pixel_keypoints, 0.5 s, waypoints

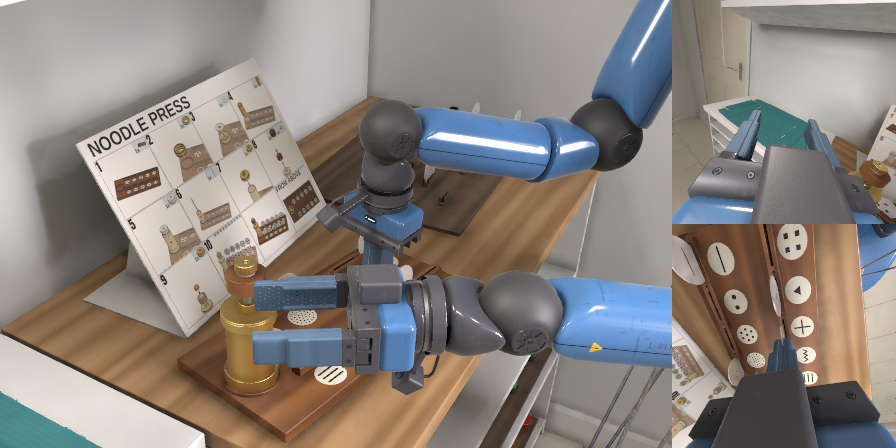R 55 71 1027, -4 82 58, 76 41 -52, 1. L -60 84 655, -100 2 -7, -7 -50 86, 64. Base. Camera 670, 1 -86 -50

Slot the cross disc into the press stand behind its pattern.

R546473502534577501544585503 L567636500 B500500500
